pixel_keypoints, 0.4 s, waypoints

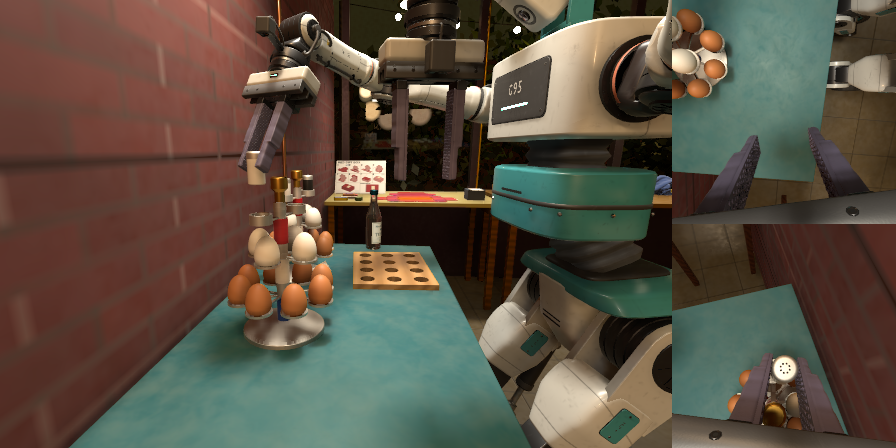R -133 -100 573, -27 94 -23, -85 -11 52, 28. L 125 -74 492, 1 98 21, 99 -3 10, 60. Base. Camera 339, -1 -98 -21

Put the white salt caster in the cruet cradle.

R444345500433441500413439489 L591285501 B500500500
